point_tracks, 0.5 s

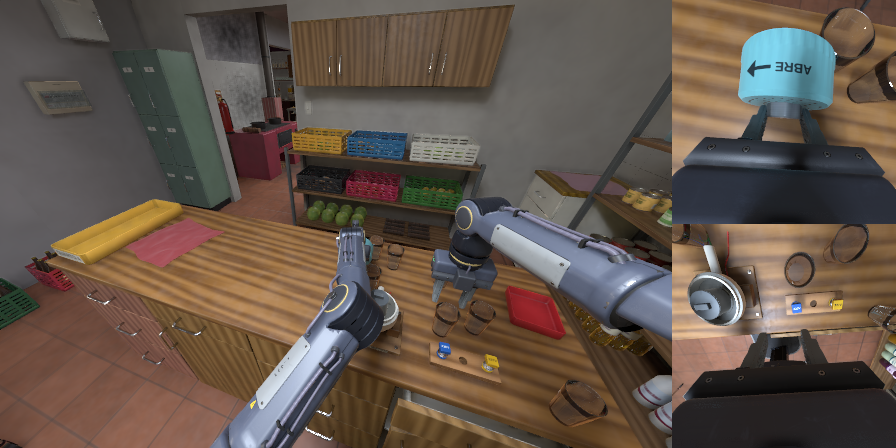R 263 174 522, 0 84 54, 95 16 -25, 47. L 79 140 892, 13 43 89, 97 13 -20, 46. Base. Camera 665, 0 -84 -54
0: (464.0, 258.9, 0.457)
1: (432.6, 294.2, 0.530)
2: (463.8, 301.4, 0.513)
10: (353.1, 248.1, 0.784)
11: (363.0, 259.4, 0.885)
12: (346.6, 256.8, 0.898)
base: (0.000, 0.000, 0.000)

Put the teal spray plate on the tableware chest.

0: (463.9, 258.9, 0.457)
1: (432.5, 294.2, 0.530)
2: (463.7, 301.3, 0.513)
10: (343.3, 241.2, 0.757)
11: (351.7, 255.1, 0.858)
12: (338.1, 250.2, 0.871)
